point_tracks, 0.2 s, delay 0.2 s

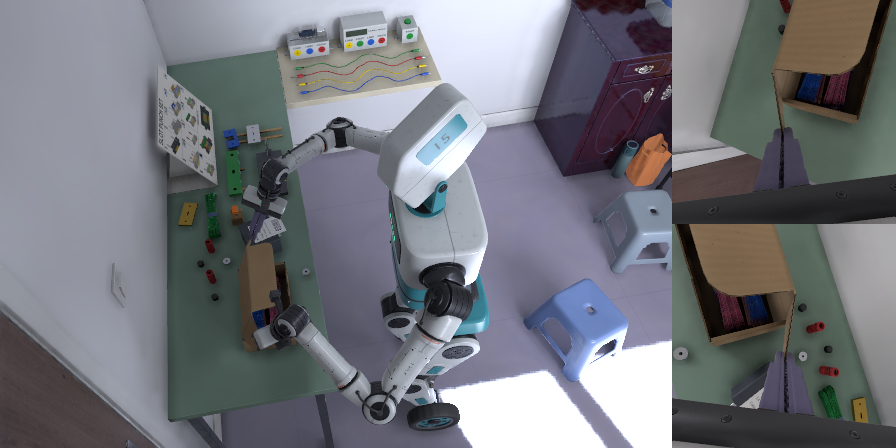R -267 39 1825, -34 75 57, -92 -38 -5, 2. L -210 337 1611, -41 39 82, 79 -29 54, 2. Base. Camera 1673, -5 -58 -81
0: (261.6, 206.4, 1.757)
1: (254.6, 236.5, 1.825)
2: (248.2, 233.9, 1.824)
10: (274.4, 332.5, 1.512)
11: (263.9, 340.9, 1.616)
12: (257.2, 344.1, 1.605)
base: (0.000, 0.000, 0.000)

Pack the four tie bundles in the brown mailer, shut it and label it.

0: (269.3, 212.5, 1.745)
1: (260.0, 241.5, 1.815)
2: (255.4, 237.7, 1.820)
10: (281.3, 322.7, 1.529)
11: (269.1, 333.2, 1.630)
12: (264.8, 338.2, 1.618)
